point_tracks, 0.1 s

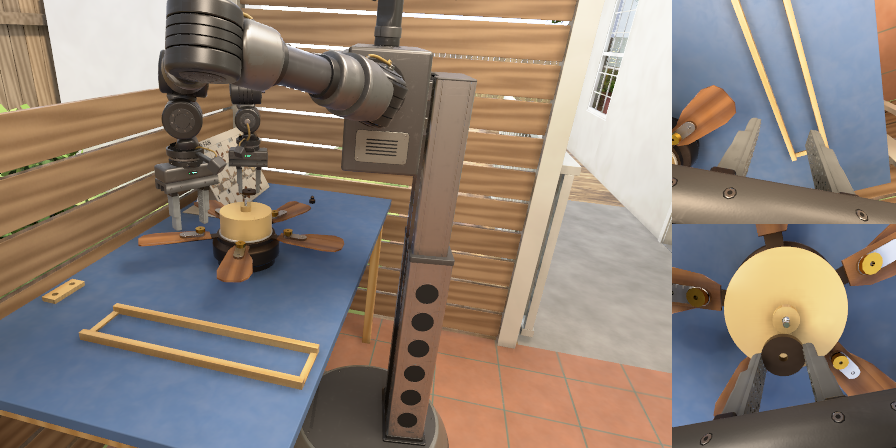R -262 -108 1371, -6 92 39, -99 -1 -13, 40. L -298 -8 929, -6 92 39, -71 24 -66, 48. Base. Camera 1436, 6 -92 -39
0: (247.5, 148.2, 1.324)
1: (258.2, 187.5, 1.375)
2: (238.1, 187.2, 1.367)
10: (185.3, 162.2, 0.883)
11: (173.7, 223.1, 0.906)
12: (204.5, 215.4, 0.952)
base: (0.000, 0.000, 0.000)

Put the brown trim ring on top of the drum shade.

0: (244.4, 151.7, 1.305)
1: (253.6, 191.4, 1.355)
2: (236.5, 191.1, 1.349)
10: (185.3, 162.3, 0.882)
11: (173.6, 223.3, 0.906)
12: (204.5, 215.5, 0.951)
